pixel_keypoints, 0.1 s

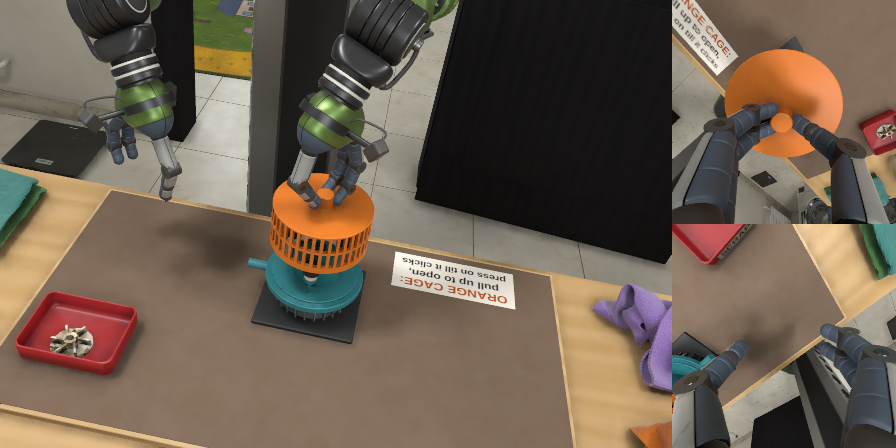R -272 -75 911, -20 69 70, -71 -59 38, 79, tips 0 -49 145, 12 47 146, -12 47 147. L -16 -39 848, -9 74 67, -76 39 -53, 13, tips 0 15 144, 12 -15 146, -12 -15 146. Base. Camera 740, 12 -75 -65

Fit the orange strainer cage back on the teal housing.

R305316501327450500284389501t500500500i500500500m500500500 L495341500482459504492451496t500473486i500524488m500522489 B500500500
